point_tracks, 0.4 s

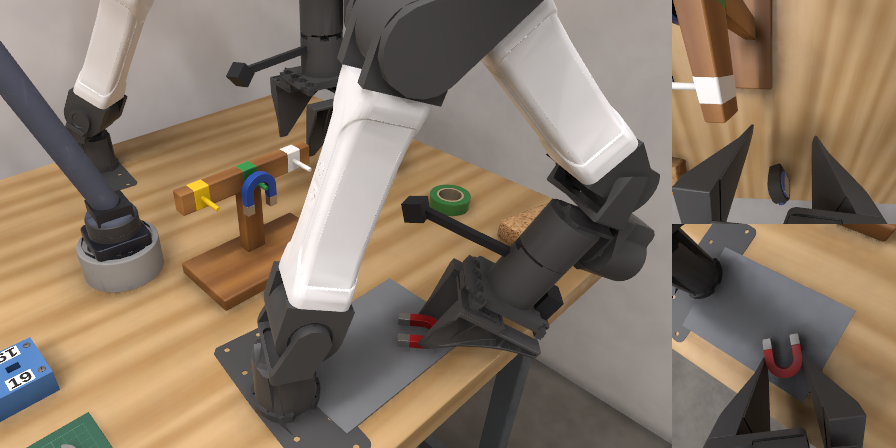R 103 114 638, -46 72 53, 12 -53 84, 44. L -57 -122 813, 0 84 55, -55 -46 70, 75. Camera 471, 1 -83 -56
0: (490.5, 250.2, 0.575)
1: (427.0, 344.6, 0.612)
2: (426.2, 305.5, 0.665)
10: (292.3, 53.8, 0.747)
11: (279.6, 126.2, 0.846)
12: (312.8, 149.9, 0.780)

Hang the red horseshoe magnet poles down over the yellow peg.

0: (482.7, 204.3, 0.572)
1: (433.2, 305.0, 0.614)
2: (425.8, 272.5, 0.658)
